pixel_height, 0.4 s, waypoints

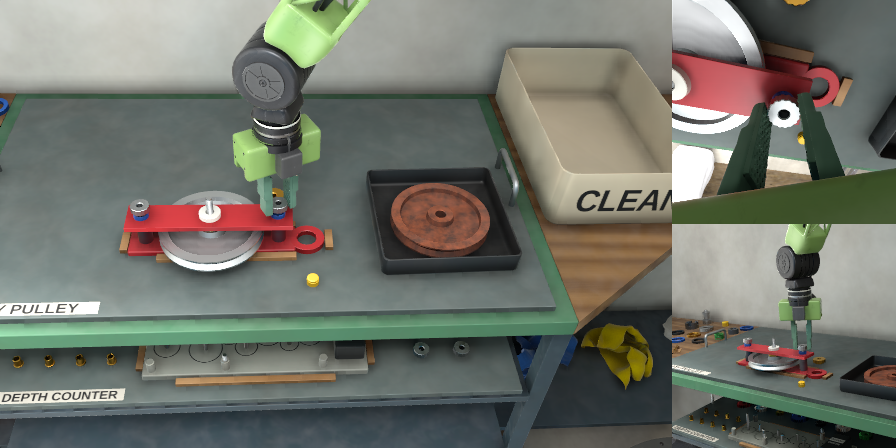R -55 692 766, 0 100 0, 86 0 50, 27. Camera 775, 3 68 73, 100 -4 0

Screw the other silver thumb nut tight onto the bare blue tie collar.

R277207083500576500474
